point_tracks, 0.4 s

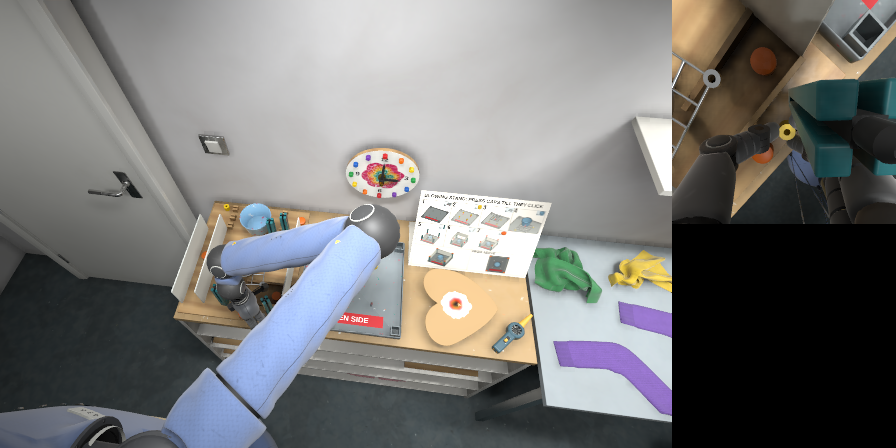R -270 301 1316, 8 49 87, 48 74 -47, 9, tips 0 -16 176, 15 16 178, -15 15 178. Base. Camera 1312, 0 -53 -85
0: (244.6, 301.4, 1.211)
1: (253.1, 309.1, 1.322)
2: (256.4, 316.3, 1.309)
3: (0.000, -0.016, 0.176)
4: (0.015, 0.016, 0.178)
5: (-0.015, 0.015, 0.178)
base: (0.000, 0.000, 0.000)

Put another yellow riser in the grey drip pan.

0: (238.0, 289.5, 1.131)
1: (248.2, 299.8, 1.239)
2: (250.6, 305.1, 1.230)
3: (0.000, -0.005, 0.172)
4: (0.015, 0.008, 0.175)
5: (-0.015, 0.007, 0.175)
